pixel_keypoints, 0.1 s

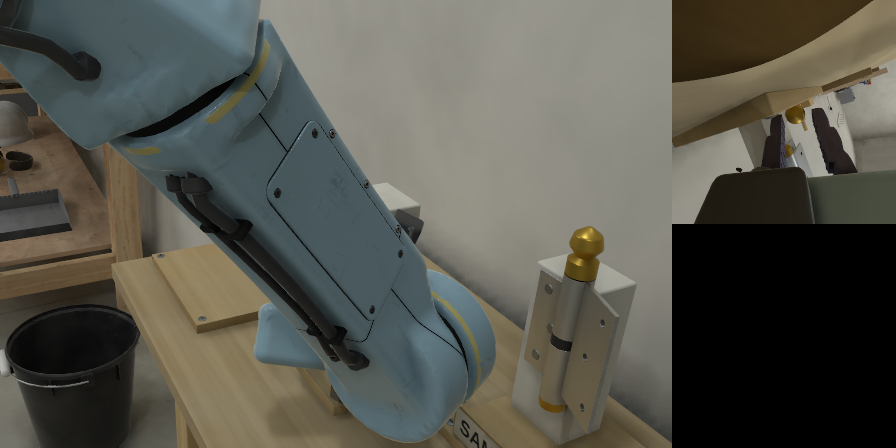R 3 99 619, -21 12 97, -97 -15 -19, 28. Camera 371, 5 -90 -43

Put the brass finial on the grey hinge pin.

R536683503524677502477668503
